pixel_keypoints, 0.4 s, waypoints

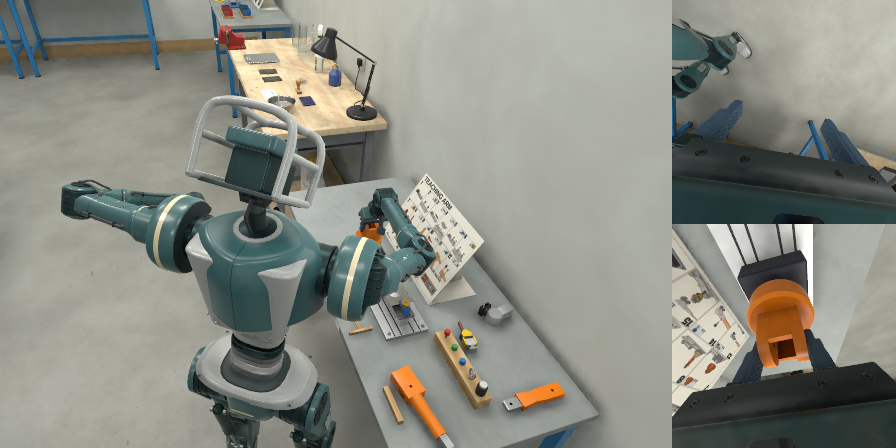R 124 10 1659, -17 46 87, -95 16 -27, 52. L -428 105 1488, -4 78 62, -46 -57 68, 110. Base. Camera 1956, 5 -78 -62

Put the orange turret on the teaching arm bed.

R541482502540503501524507503 L364504500 B500500500
